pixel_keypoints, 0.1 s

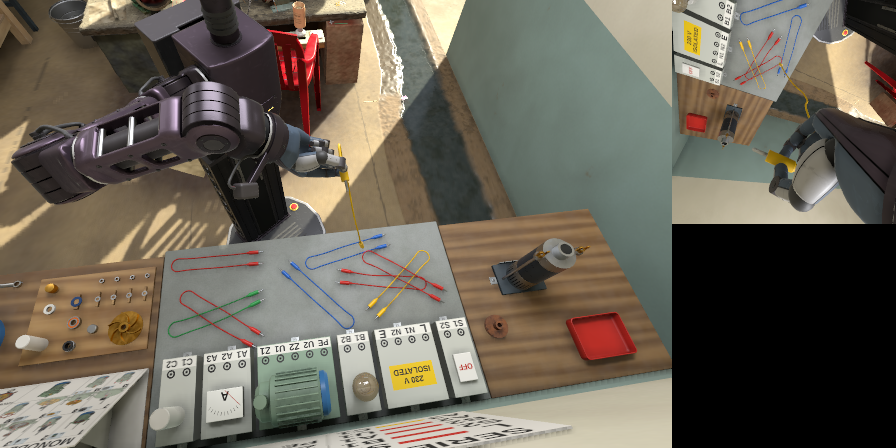R 17 -81 496, 98 12 13, -14 5 99, 1, tips 14 29 91, 15 46 92, 5 37 52, -9 36 47, -18 35 43. Base. Camera 1026, 3 -45 -89

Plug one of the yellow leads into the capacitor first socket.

R430399502t506527479i507475476m500500500r499500500l500500500
